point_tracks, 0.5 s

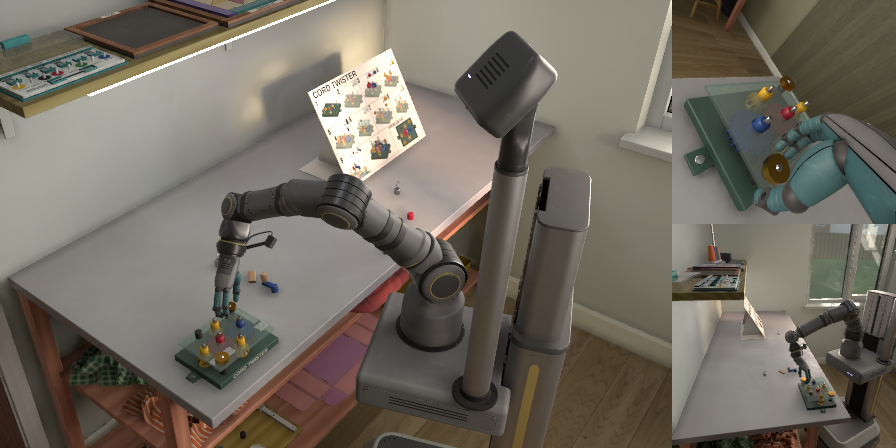R -234 180 1590, 0 83 56, -33 53 -78, 44, tips 13 11 105, 20 67 105, 6 68 106. Base. Camera 1110, 0 -82 -57
0: (224.4, 261.4, 1.522)
1: (235.2, 295.8, 1.615)
2: (222.4, 313.8, 1.565)
3: (0.013, 0.011, 0.105)
4: (0.020, 0.067, 0.105)
5: (0.006, 0.068, 0.106)
base: (0.000, 0.000, 0.000)

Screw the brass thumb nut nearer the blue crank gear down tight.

0: (224.3, 261.5, 1.522)
1: (233.7, 296.9, 1.611)
2: (223.9, 312.5, 1.569)
3: (0.012, 0.016, 0.105)
4: (0.020, 0.062, 0.105)
5: (0.005, 0.062, 0.106)
